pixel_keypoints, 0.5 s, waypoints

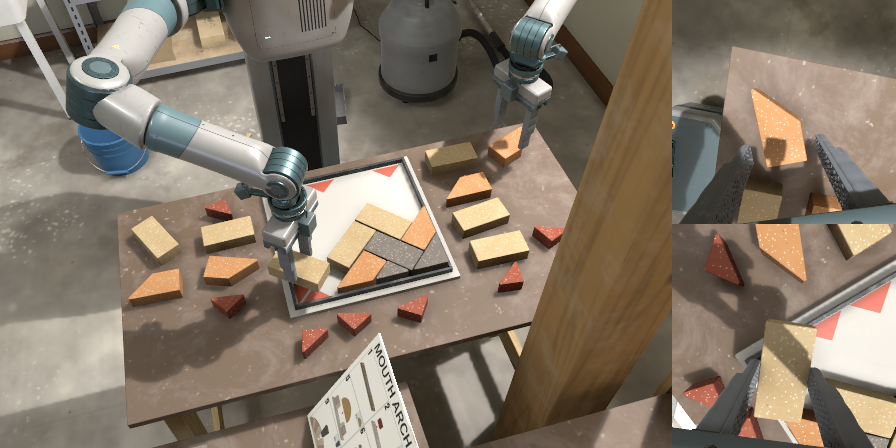R -75 77 1302, 5 62 78, 43 -72 55, 55. L 406 -212 1523, 5 63 78, 55 63 -55, 72. Base. Camera 1980, -6 -62 -78

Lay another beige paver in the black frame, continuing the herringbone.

R470488512467562515484527508 L684301501690377502661344501 B500500500
